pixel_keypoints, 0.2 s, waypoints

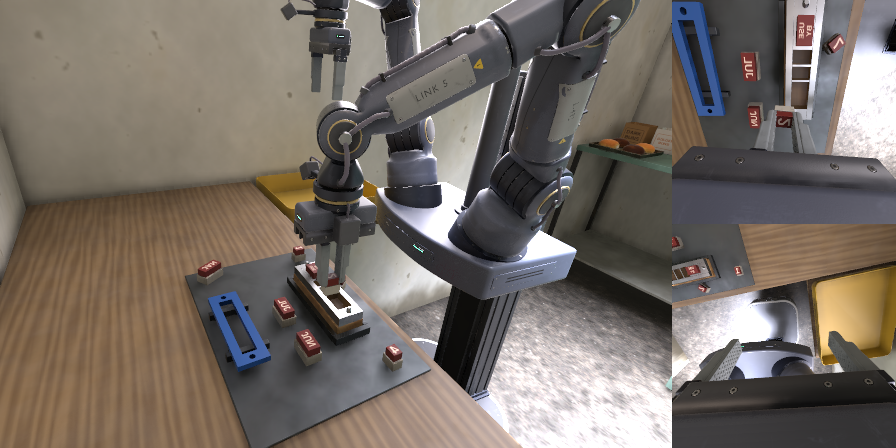R -22 -294 817, -7 90 44, -41 -42 81, 110. L -7 80 581, -7 90 43, 90 -13 42, 19. Camera 1295, 7 -90 -43

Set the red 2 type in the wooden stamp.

R493208500501306500478294500 L494456582494553569484557583
